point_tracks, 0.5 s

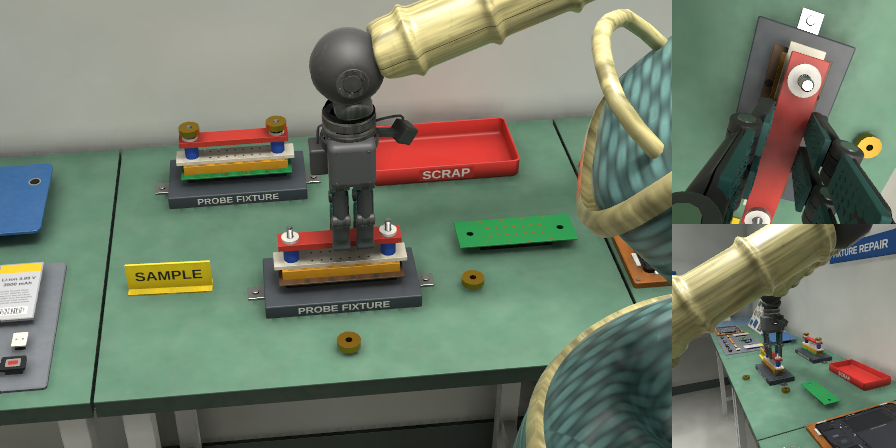R 20 4 1409, 3 80 61, 9 60 -79, 25. Camera 963, -3 -79 -61
0: (348.7, 146.7, 1.336)
1: (349.0, 215.7, 1.427)
2: (352.6, 237.6, 1.391)

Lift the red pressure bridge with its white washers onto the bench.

0: (347.1, 123.7, 1.316)
1: (347.8, 197.0, 1.404)
2: (350.8, 214.9, 1.374)
